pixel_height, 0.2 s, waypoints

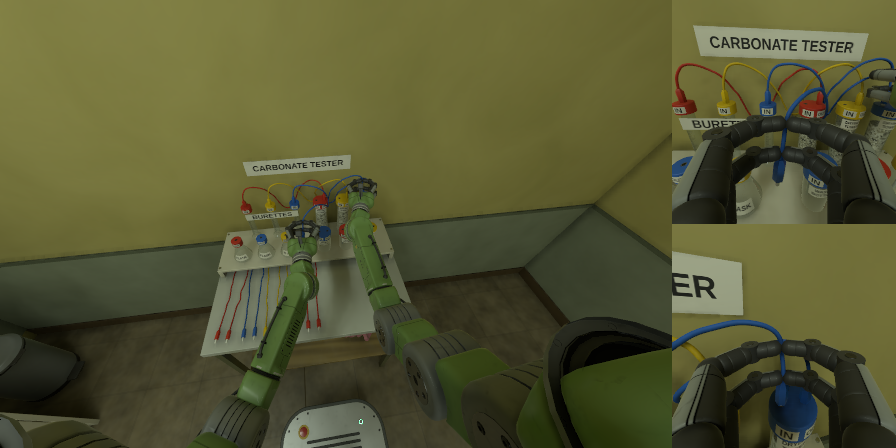R 108 534 730, 14 0 99, 98 -12 -14, 0, tips 18 -9 132, 18 5 132, -18 6 132, -18 -9 132. L -117 578 546, -10 7 99, 100 -1 10, 0, tips 18 9 132, 18 -6 132, -18 -10 132, -18 6 132. Base. Camera 827, 0 73 69, 100 0 0

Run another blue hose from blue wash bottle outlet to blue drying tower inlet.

R361190257499500500500t500518487i500474479m500474479r500526480 Lt500493495i500511493m500511494r500489493 B500500500
